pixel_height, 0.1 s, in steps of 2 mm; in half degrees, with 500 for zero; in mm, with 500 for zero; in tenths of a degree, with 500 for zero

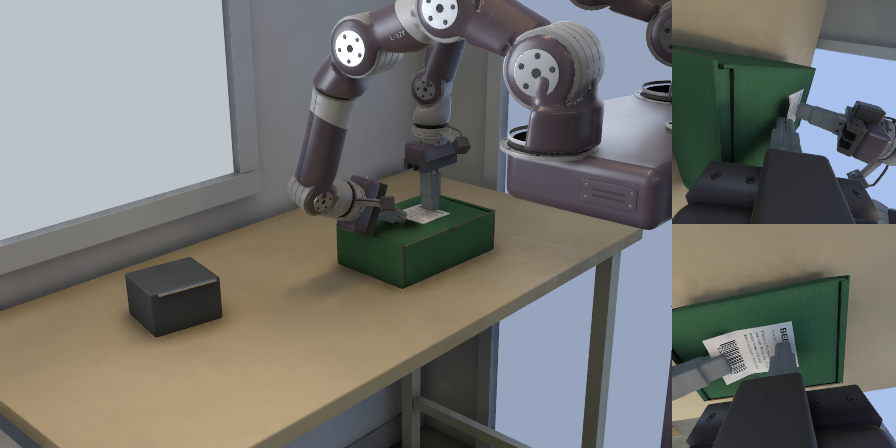R 162 550 1578, 0 100 0, 73 0 68, 0. L 95 551 1518, 66 43 62, 32 -90 29, 0. Base. Camera 1426, -1 35 94, 100 3 0

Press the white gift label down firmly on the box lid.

R429205435500500500500 L396214438500500500499 B500500500
